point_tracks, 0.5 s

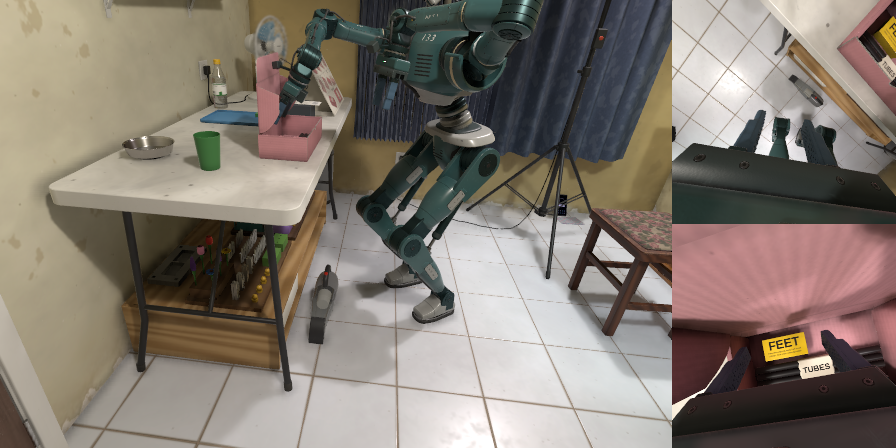R -184 -353 1294, -50 74 45, 13 -45 89, 99. L 129 -344 1121, -23 89 39, -37 -45 81, 50. Base. Camera 1153, 4 -88 -47
0: (295.4, 82.3, 1.240)
1: (274.0, 119.3, 1.241)
2: (283.2, 111.8, 1.346)
10: (392.9, 57.3, 1.074)
11: (374.9, 99.4, 1.149)
12: (386.5, 104.4, 1.092)
base: (0.000, 0.000, 0.000)

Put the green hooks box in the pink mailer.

0: (318.8, 75.1, 1.307)
1: (299.0, 110.5, 1.308)
2: (305.8, 104.0, 1.413)
10: (392.8, 57.3, 1.074)
11: (374.9, 99.4, 1.149)
12: (386.5, 104.5, 1.092)
